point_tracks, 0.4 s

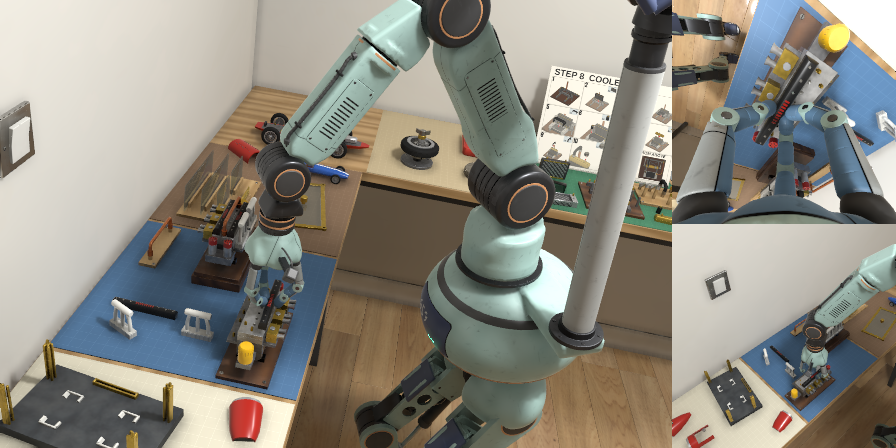R -120 130 1181, -15 84 52, -98 -20 5, 8, tips 0 -19 146, 8 6 144, -4 6 145. Base. Camera 851, 14 -84 -52
0: (273.4, 240.3, 1.118)
1: (274.4, 298.5, 1.180)
2: (259.0, 295.2, 1.181)
3: (0.000, -0.019, 0.146)
4: (0.008, 0.006, 0.144)
5: (-0.004, 0.006, 0.145)
base: (0.000, 0.000, 0.000)

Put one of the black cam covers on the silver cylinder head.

0: (272.3, 243.3, 1.121)
1: (271.1, 300.8, 1.183)
2: (260.1, 298.3, 1.185)
3: (0.000, -0.008, 0.141)
4: (0.002, 0.001, 0.140)
5: (0.003, -0.002, 0.139)
